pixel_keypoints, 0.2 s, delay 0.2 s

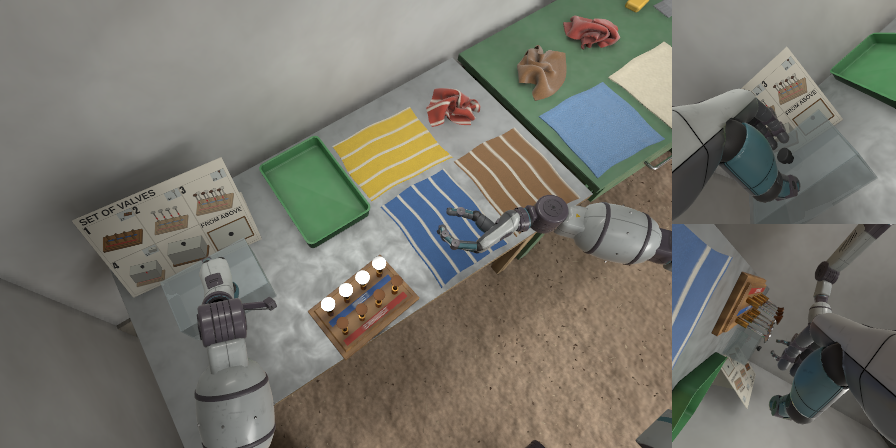R 303 -4 1188, -89 -38 24, -45 82 -35, 41, tips 21 27 153, 30 88 155, 6 89 154. L -271 155 1087, -11 34 94, 43 86 -26, 53, tips 21 -21 153, 30 -95 155, 6 -95 155. Base. Camera 1268, -6 -42 -91

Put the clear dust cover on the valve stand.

R654522500616480501607512499t500500500 L359555539382596529367559537t500500500i499499500m500499500
